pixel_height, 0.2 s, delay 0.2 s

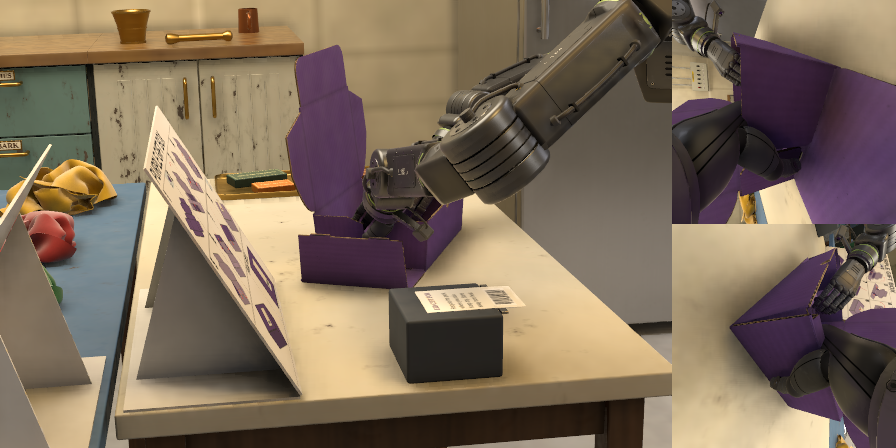R 122 475 1827, -43 87 22, -36 6 -93, 19, tips 12 29 105, 17 61 105, 3 60 105, -11 57 103, -23 59 92. L 23 473 1610, -57 79 24, -39 0 -92, 22, tips 12 -21 105, 18 -56 105, 4 -55 105, -11 -56 102, -23 -58 92. Base. Camera 497, -1 26 97, 100 3 0

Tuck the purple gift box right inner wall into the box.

R415219012500499502481t506537479i500483495m501492497r500496499l500500500 L359251023500500500499t500499500i500500501m500500500r500500500l500500500 B500500500
